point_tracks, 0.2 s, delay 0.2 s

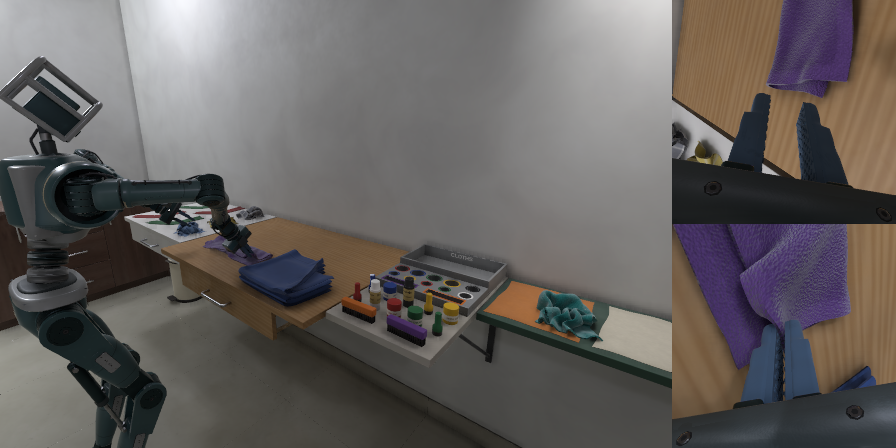R -363 125 1483, 38 66 64, 54 -73 43, 4. L -686 -9 1654, 73 49 48, -42 87 -25, 22. Base. Camera 1403, -1 -96 -29
0: (232.7, 234.3, 1.406)
1: (247.1, 254.7, 1.478)
2: (250.8, 250.4, 1.488)
10: (164.5, 208.1, 1.596)
11: (186.7, 225.0, 1.648)
12: (191.4, 217.2, 1.659)
base: (0.000, 0.000, 0.000)

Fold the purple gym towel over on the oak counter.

0: (230.3, 238.1, 1.400)
1: (245.2, 258.0, 1.474)
2: (248.3, 254.4, 1.482)
10: (164.5, 208.2, 1.596)
11: (186.7, 225.0, 1.648)
12: (191.4, 217.2, 1.659)
